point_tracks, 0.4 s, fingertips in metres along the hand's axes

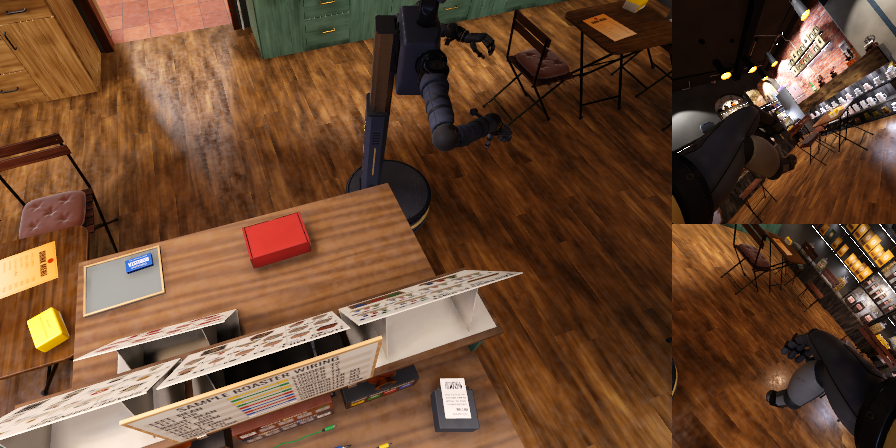R 696 -363 1748, 8 52 85, 78 -56 27, 63, tips 15 8 125, 21 86 125, 4 86 126, -13 86 122, -27 88 109. L 756 -851 1990, 62 74 26, -50 11 86, 27, tips 15 -26 124, 21 -68 125, 4 -68 126, -13 -68 121, -27 -70 109. Base. Camera 1382, -1 -57 -82
0: (500.2, 120.6, 1.646)
1: (486.3, 145.5, 1.736)
2: (499.1, 136.0, 1.759)
3 thumb: (0.015, 0.008, 0.125)
4 index: (0.021, 0.086, 0.125)
5 middle: (0.004, 0.086, 0.126)
6 ring: (-0.013, 0.086, 0.122)
7 little: (-0.027, 0.088, 0.109)
10: (472.8, 32.9, 1.959)
11: (481.6, 55.8, 2.010)
12: (489.3, 51.3, 1.970)
13 thumb: (0.015, -0.026, 0.124)
14 index: (0.021, -0.068, 0.125)
15 middle: (0.004, -0.068, 0.126)
16 ring: (-0.013, -0.068, 0.121)
17 little: (-0.027, -0.070, 0.109)
base: (0.000, 0.000, 0.000)

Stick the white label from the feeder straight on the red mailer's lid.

0: (500.4, 120.8, 1.645)
1: (486.4, 145.7, 1.736)
2: (499.2, 136.2, 1.759)
5 middle: (0.004, 0.086, 0.125)
6 ring: (-0.012, 0.087, 0.122)
10: (473.1, 33.0, 1.958)
11: (481.9, 55.9, 2.009)
12: (489.6, 51.5, 1.970)
base: (0.079, -0.007, -0.183)
